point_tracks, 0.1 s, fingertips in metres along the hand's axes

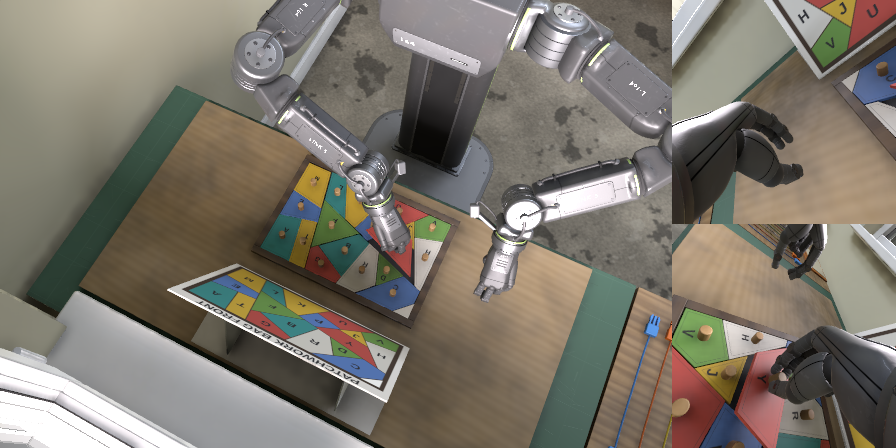R 126 36 1288, 1 37 93, 54 78 -32, 7, tips 13 29 105, 20 47 105, 5 49 107, -8 31 53, -18 33 46. L 300 119 1225, 1 38 92, 29 -89 36, 27, tips 13 -20 105, 20 -59 105, 5 -59 105, -8 -34 56, -18 -33 50. Base. Camera 1280, -1 -38 -92
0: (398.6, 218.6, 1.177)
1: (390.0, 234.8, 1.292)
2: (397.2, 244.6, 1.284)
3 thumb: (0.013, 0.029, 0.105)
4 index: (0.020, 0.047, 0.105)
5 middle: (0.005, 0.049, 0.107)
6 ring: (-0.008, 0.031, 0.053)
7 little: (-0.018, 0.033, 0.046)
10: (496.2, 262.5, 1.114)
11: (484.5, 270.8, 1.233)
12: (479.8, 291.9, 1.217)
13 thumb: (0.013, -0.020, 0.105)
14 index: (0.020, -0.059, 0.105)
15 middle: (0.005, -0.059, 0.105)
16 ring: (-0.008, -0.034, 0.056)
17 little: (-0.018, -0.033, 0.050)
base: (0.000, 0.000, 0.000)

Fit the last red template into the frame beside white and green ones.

0: (402.7, 226.0, 1.188)
1: (395.2, 243.0, 1.303)
2: (400.6, 250.2, 1.296)
3 thumb: (0.014, 0.036, 0.103)
4 index: (0.020, 0.044, 0.105)
5 middle: (0.005, 0.044, 0.105)
10: (497.7, 263.1, 1.113)
11: (486.1, 271.3, 1.233)
12: (481.5, 292.6, 1.215)
15 middle: (0.005, -0.060, 0.105)
16 ring: (-0.008, -0.034, 0.055)
